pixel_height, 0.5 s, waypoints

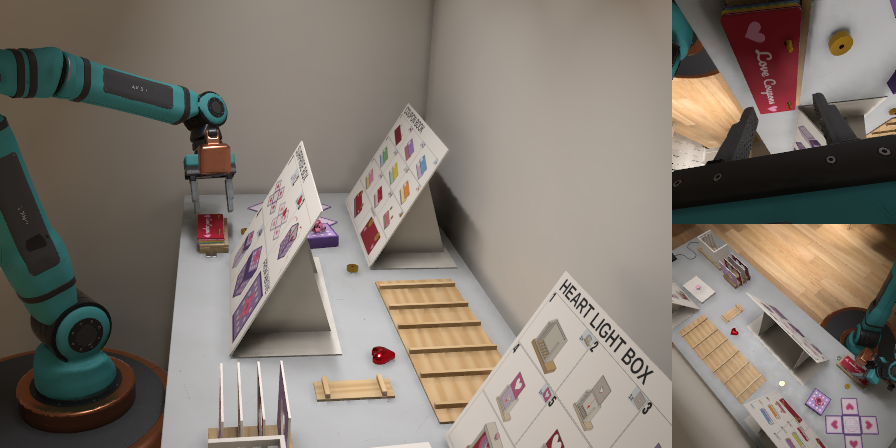R -254 651 1774, 15 85 -51, 96 0 29, 63. Base. Camera 727, 1 36 93, 100 -3 0

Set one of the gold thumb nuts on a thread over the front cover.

R224204079509445505496 B500500500
